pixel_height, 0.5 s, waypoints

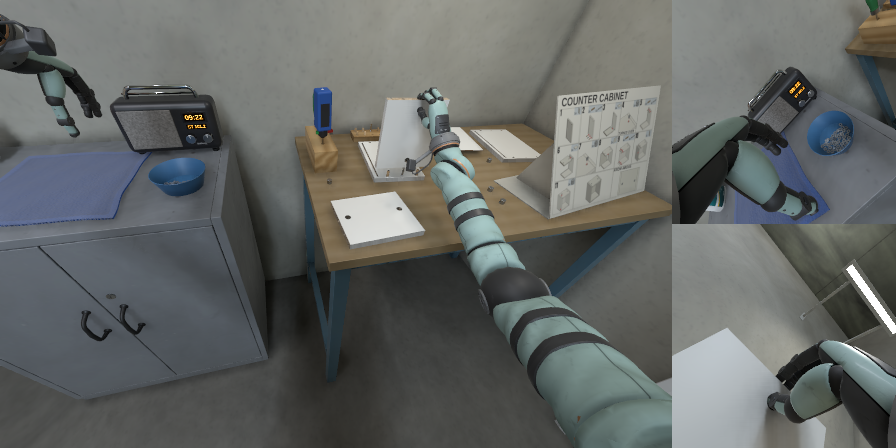R 221 212 677, -21 2 98, -5 -100 1, 9, tips 14 30 103, 18 52 105, 3 52 106. L -412 188 437, 0 100 2, 22 2 -98, 62, tips 13 -2 105, 18 -77 106, 3 -77 105. Base. Head -14 32. Camera 439, 3 68 73, 100 -5 0

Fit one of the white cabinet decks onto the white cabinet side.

R419108215500500500491t503525487i499485494m501491496 L082119251500500500501t501500500i500500500m500500500 B500500500
